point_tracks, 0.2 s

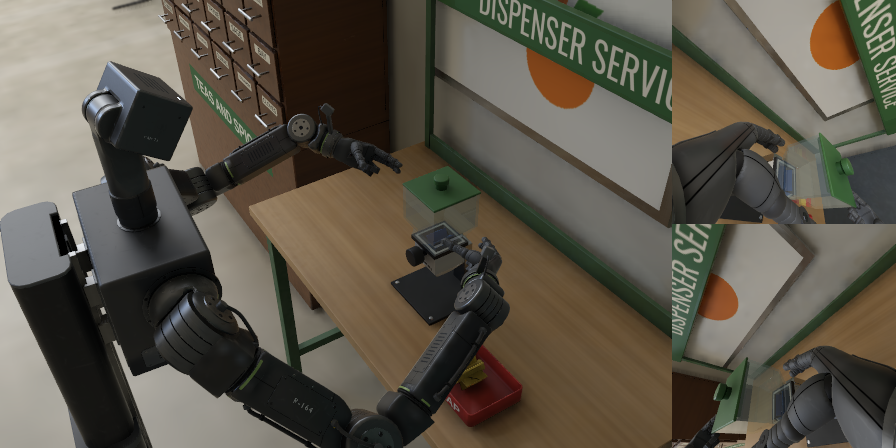R 245 36 1379, -45 -53 72, 83 5 56, 81, tips 12 -10 103, 20 89 104, 5 89 106, -8 34 55, -18 33 49. L 97 -128 1596, 50 53 -69, -80 -2 -59, 81, tips 13 10 103, 20 -89 104, 5 -90 105, -9 -34 55, -18 -32 50. Base. Camera 1945, -7 -78 -62
0: (504.2, 279.5, 1.293)
1: (445.1, 241.4, 1.351)
2: (483.9, 243.1, 1.408)
3: (0.012, -0.010, 0.103)
4: (0.020, 0.089, 0.104)
5: (0.005, 0.089, 0.106)
6: (-0.008, 0.034, 0.055)
7: (-0.018, 0.033, 0.049)
10: (351.2, 139.8, 1.679)
11: (361.2, 163.2, 1.566)
12: (396.6, 166.1, 1.626)
13: (0.013, 0.010, 0.103)
14: (0.020, -0.089, 0.104)
15: (0.005, -0.090, 0.105)
16: (-0.009, -0.034, 0.055)
17: (-0.018, -0.032, 0.050)
base: (0.000, 0.000, 0.000)

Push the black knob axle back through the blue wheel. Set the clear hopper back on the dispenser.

0: (505.0, 279.9, 1.292)
1: (445.6, 241.7, 1.349)
2: (484.2, 243.3, 1.405)
3: (0.013, -0.011, 0.103)
10: (350.5, 139.0, 1.680)
11: (360.2, 162.1, 1.568)
12: (395.7, 165.2, 1.627)
13: (0.012, 0.009, 0.104)
15: (0.005, -0.089, 0.105)
16: (-0.009, -0.034, 0.054)
17: (-0.018, -0.032, 0.049)
